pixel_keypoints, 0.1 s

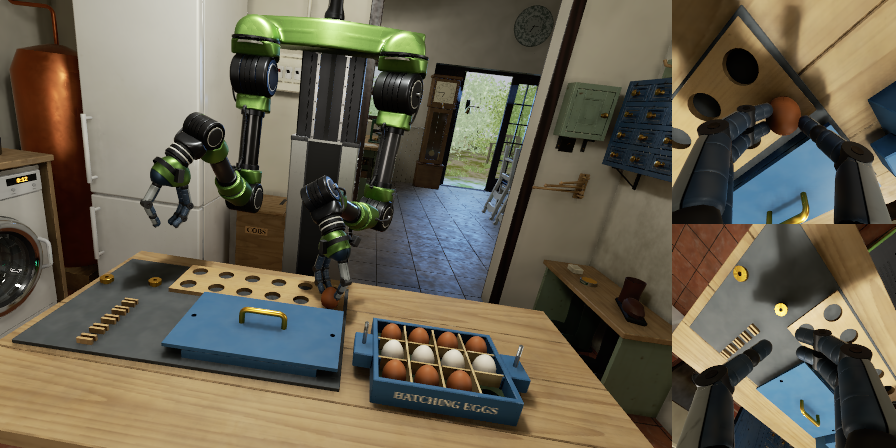R -410 -9 892, -20 96 21, 61 -4 79, 25, tips 0 -22 145, 12 20 146, -12 20 146. L -12 161 911, -8 96 27, 63 26 -73, 28, tips 0 24 146, 12 -20 147, -12 -22 147. Base. Camera 501, 12 -94 -32

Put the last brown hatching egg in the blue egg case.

R336420500319493497340492503t500500500i500500500m500500500 L498528499499600506490593493t500491497i500504498m500506498 B500500500
